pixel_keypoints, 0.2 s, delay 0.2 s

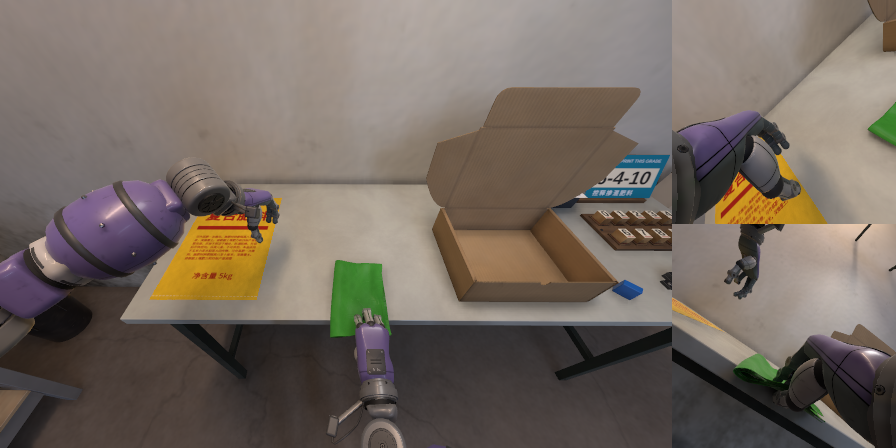R 59 228 554, 0 -7 100, 0 -100 -7, 7, tips 15 33 125, 25 55 127, 6 56 126, -10 40 67. L -170 9 580, 0 70 72, -26 69 -67, 49, tips 15 -15 125, 24 -79 125, 6 -79 126, -10 -40 66. Base. Head 0 46. Camera 1386, 0 -70 -72

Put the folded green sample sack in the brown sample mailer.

R531697491524655493524642494t500506500i499494498m500495500r500500500 L417445500421522496436489504t500500500i500501500m500500500r500500500
